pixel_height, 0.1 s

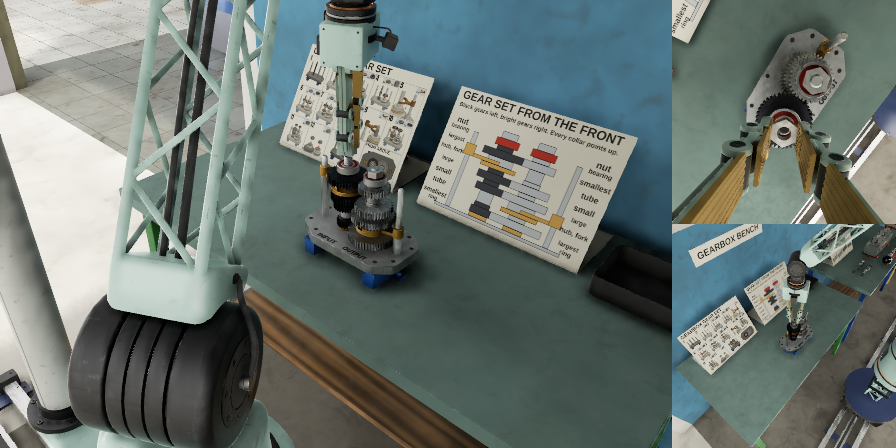R 26 530 1105, 0 100 0, -31 0 -95, 29. Camera 798, 0 55 83, 100 0 0

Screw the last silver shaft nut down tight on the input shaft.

R347139267500500499490
